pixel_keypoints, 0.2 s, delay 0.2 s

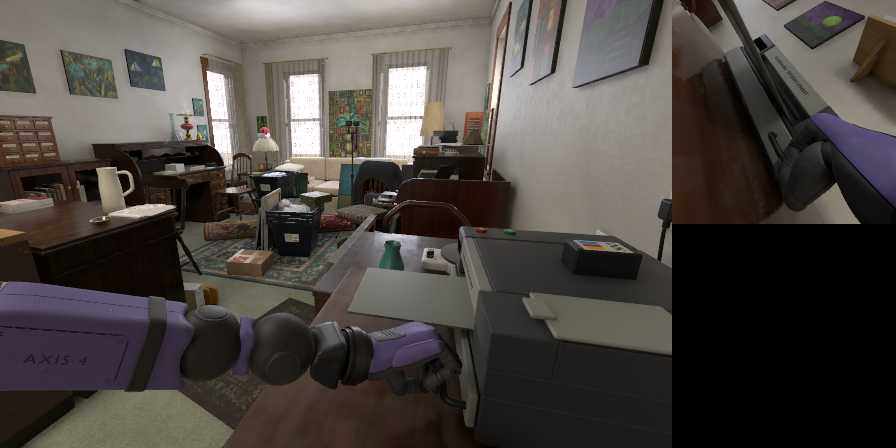R 145 219 437, 64 75 15, 71 -66 26, 0, tips 22 45 80, 20 39 114, 6 36 87, -9 31 78, -20 32 71. Base. Camera 370, -1 -96 -28

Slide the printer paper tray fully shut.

R551645499t500500501i498510505m500500499r500500500l500500500 B500500500
